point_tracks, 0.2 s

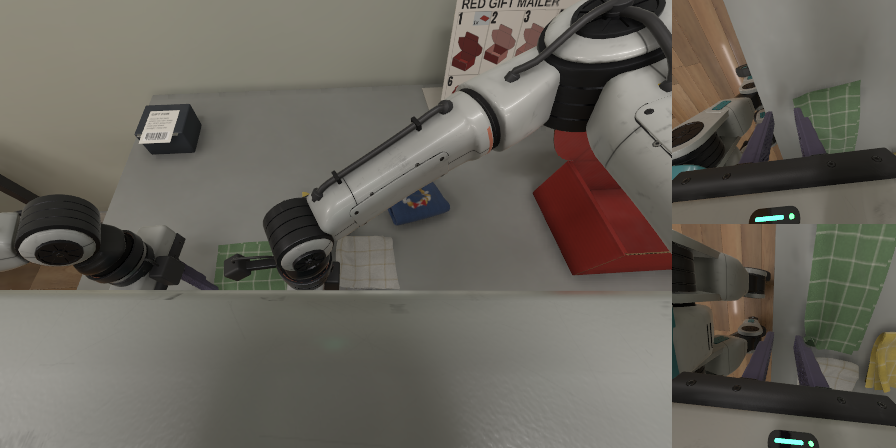R -40 147 503, 0 53 85, 3 -85 53, 34. L -243 143 505, 20 52 83, 3 -85 53, 34. Base. Head 0 62. Camera 566, 0 -47 -88
0: (308.3, 279.5, 0.401)
1: (312.7, 317.0, 0.488)
2: (314.7, 287.9, 0.517)
10: (157.0, 276.1, 0.406)
11: (209.1, 285.1, 0.519)
12: (200.8, 314.0, 0.491)
base: (0.000, 0.000, 0.000)
head: (0.002, 1.082)

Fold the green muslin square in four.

0: (308.0, 277.6, 0.395)
1: (310.7, 316.1, 0.483)
2: (315.7, 284.7, 0.512)
10: (158.1, 267.6, 0.404)
11: (211.1, 278.5, 0.518)
12: (199.4, 309.1, 0.488)
head: (0.001, 1.081)
